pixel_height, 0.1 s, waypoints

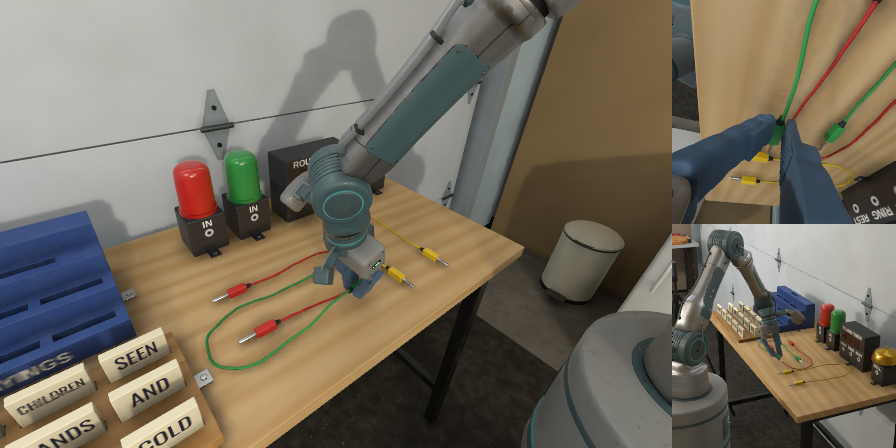R 48 428 466, 15 94 30, -69 -12 71, 13. Base. Camera 471, 2 55 84, 100 -4 0

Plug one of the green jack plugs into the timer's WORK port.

R342236088488424506487 B501501500
